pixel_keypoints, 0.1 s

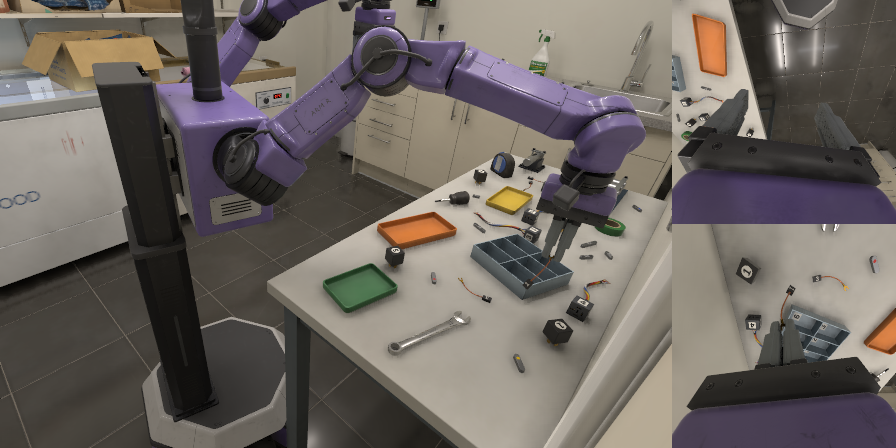R 369 44 655, -5 85 53, -83 -33 45, 7. L 81 -373 919, -5 85 53, -50 -48 72, 94. Base. Camera 489, 5 -85 -53

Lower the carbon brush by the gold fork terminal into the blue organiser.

R736412539718509539705504530 L538180500 B500500500
